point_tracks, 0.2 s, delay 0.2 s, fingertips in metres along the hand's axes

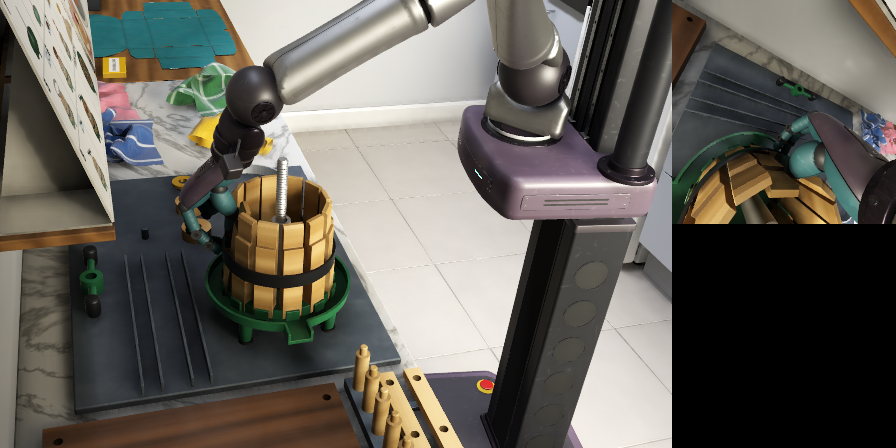R -163 24 1160, 25 78 57, -97 16 20, 1, tips 16 39 124, 25 55 124, 9 57 124, -10 41 58, -21 38 54. Base. Camera 791, 7 -84 -54
0: (193.0, 171.7, 1.091)
1: (228.9, 238.5, 1.157)
2: (215.0, 240.8, 1.162)
3 thumb: (0.016, 0.039, 0.124)
4 index: (0.025, 0.055, 0.124)
5 middle: (0.009, 0.057, 0.124)
6 ring: (-0.010, 0.041, 0.058)
7 little: (-0.021, 0.038, 0.054)
base: (0.000, 0.000, 0.000)

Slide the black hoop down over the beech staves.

0: (193.3, 172.2, 1.091)
1: (232.0, 238.6, 1.157)
2: (211.5, 241.9, 1.163)
3 thumb: (0.014, 0.039, 0.124)
4 index: (0.028, 0.066, 0.125)
5 middle: (0.010, 0.069, 0.125)
6 ring: (-0.010, 0.040, 0.058)
